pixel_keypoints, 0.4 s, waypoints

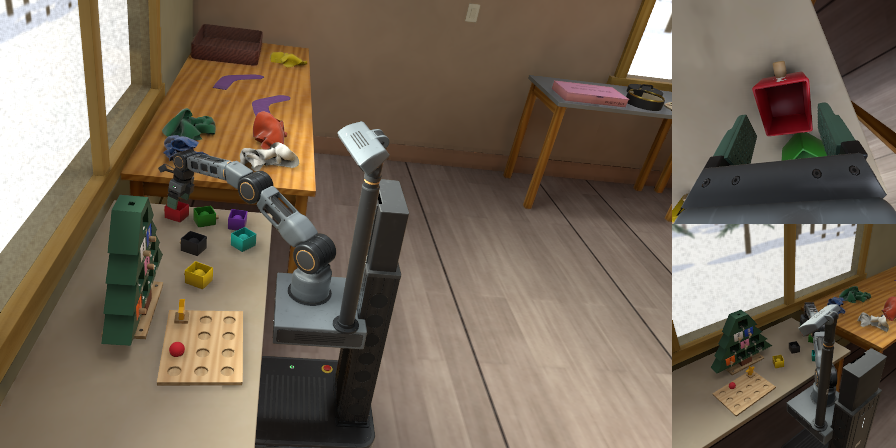R -620 -93 2313, -30 79 54, 32 -45 83, 76. Base. Camera 1261, 13 -85 -51

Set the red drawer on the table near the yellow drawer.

R346437509336481511347467507 B500500500
